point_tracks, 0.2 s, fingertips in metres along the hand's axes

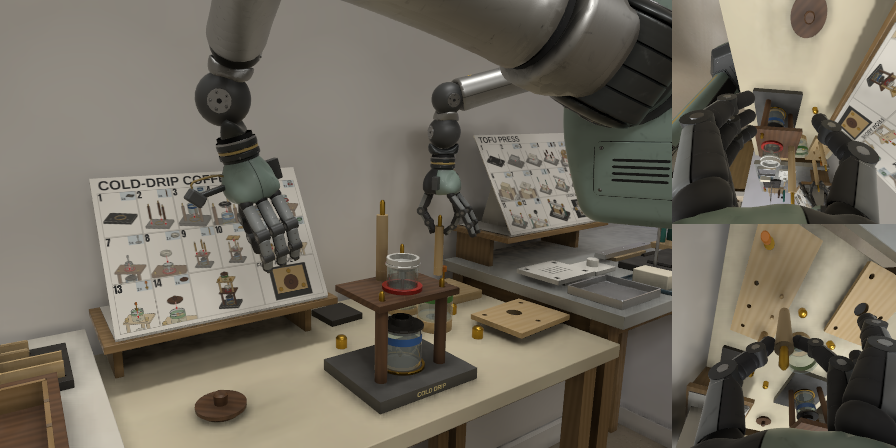R 257 9 1264, 0 98 20, 88 10 -47, 17, tips 0 -18 145, 23 85 141, 0 17 146, -23 86 141. L -104 40 785, 23 92 32, -53 -16 83, 66, tips 0 43 145, 23 -41 146, 0 -41 147, -23 -41 146. Base. Camera 466, -1 -98 -20
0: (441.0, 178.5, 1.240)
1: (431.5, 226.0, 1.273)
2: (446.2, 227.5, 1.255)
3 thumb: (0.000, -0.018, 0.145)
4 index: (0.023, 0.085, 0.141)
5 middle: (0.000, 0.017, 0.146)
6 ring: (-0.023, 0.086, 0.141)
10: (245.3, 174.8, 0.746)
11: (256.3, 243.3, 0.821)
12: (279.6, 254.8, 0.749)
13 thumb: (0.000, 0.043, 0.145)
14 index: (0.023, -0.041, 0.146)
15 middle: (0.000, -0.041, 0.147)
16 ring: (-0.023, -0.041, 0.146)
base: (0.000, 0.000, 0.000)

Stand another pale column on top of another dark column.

0: (441.7, 171.4, 1.189)
1: (435.0, 221.3, 1.218)
2: (444.3, 222.2, 1.208)
3 thumb: (0.000, -0.013, 0.143)
4 index: (0.023, 0.079, 0.144)
5 middle: (0.000, 0.008, 0.143)
6 ring: (-0.023, 0.079, 0.145)
10: (245.1, 174.9, 0.746)
11: (256.1, 243.4, 0.820)
12: (279.4, 254.9, 0.748)
